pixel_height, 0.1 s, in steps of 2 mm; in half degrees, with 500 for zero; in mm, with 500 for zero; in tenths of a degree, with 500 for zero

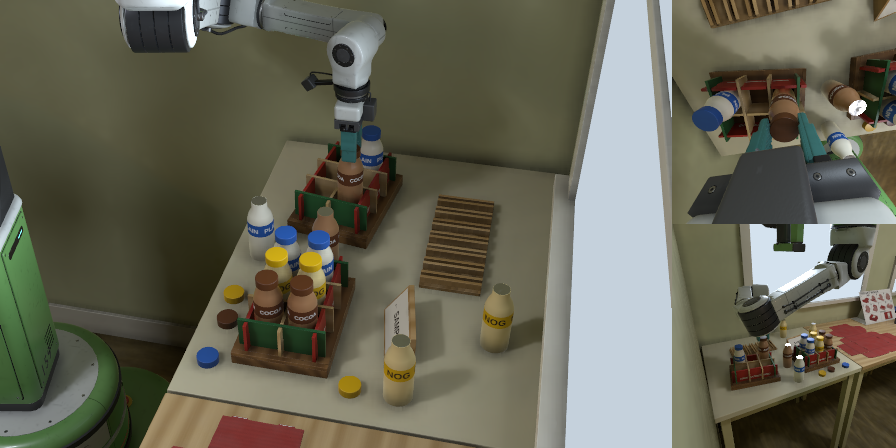R 27 1032 1520, 0 100 -1, -22 -1 -98, 39. Base. Camera 2029, 0 63 78, 100 0 0

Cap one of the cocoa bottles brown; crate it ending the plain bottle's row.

R351158486500500500490 B500500500
